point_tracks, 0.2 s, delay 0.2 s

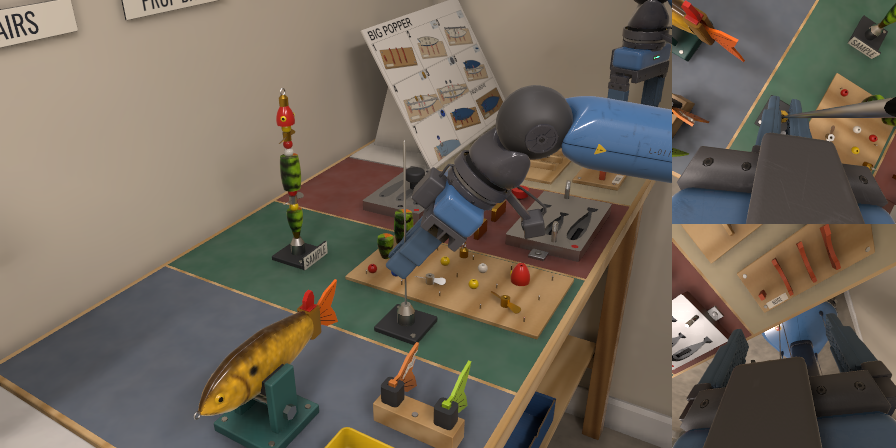R 514 -185 1102, 6 89 46, 80 -31 51, 94. L 80 44 765, -56 66 50, 23 -46 86, 12. Base. Camera 489, -6 -89 -46
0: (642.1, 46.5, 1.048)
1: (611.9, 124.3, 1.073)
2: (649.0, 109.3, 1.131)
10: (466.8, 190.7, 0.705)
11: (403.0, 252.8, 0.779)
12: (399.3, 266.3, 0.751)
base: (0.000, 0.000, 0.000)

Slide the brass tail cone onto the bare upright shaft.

0: (642.1, 46.5, 1.048)
1: (611.8, 124.3, 1.073)
2: (648.9, 109.4, 1.131)
10: (465.6, 224.8, 0.724)
11: (403.9, 280.2, 0.802)
12: (399.3, 298.8, 0.766)
